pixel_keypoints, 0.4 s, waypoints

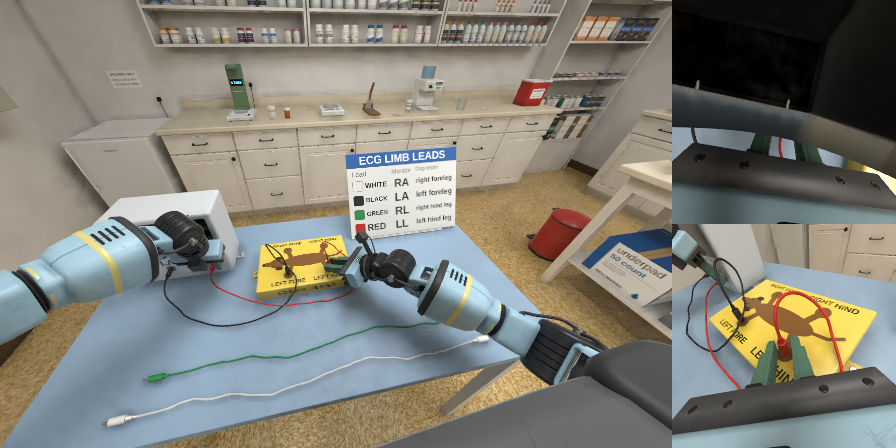R -15 119 661, -77 7 64, 50 -55 67, 20. L -367 124 662, -13 52 85, 98 -6 19, 27. Base. Camera 572, 0 -78 -63

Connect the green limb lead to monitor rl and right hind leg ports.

R532560486492566482500549493 L359534484385559488364562485 B500500500
